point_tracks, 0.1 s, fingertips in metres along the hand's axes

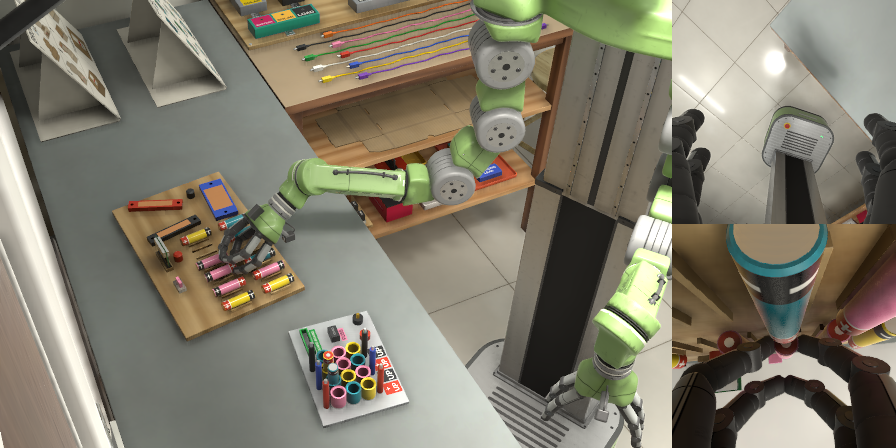R -231 80 1886, -70 72 5, 50 53 -69, 14, tips 18 -13 146, 18 17 146, -18 5 143, -18 -5 143. L 431 328 1459, 1 72 70, -93 -24 26, 126, tips 18 74 147, 18 -74 147, -18 -74 147, -18 74 147. Base. Camera 1415, -1 -72 -70
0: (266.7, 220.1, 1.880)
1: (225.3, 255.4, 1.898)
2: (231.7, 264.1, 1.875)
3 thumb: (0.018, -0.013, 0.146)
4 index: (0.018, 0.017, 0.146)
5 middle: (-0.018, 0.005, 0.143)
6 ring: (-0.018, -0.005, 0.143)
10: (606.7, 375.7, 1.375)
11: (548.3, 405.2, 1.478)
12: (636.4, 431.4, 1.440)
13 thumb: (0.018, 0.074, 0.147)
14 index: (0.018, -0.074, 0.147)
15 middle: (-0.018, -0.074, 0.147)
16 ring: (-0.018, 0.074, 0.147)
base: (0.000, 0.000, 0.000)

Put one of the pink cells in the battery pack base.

0: (267.3, 217.1, 1.850)
1: (226.8, 254.7, 1.866)
2: (231.2, 260.4, 1.853)
3 thumb: (0.018, 0.006, 0.137)
4 index: (0.018, -0.014, 0.130)
5 middle: (-0.018, -0.013, 0.132)
6 ring: (-0.018, 0.013, 0.133)
10: (606.6, 375.5, 1.375)
11: (548.3, 405.1, 1.478)
12: (636.4, 431.3, 1.440)
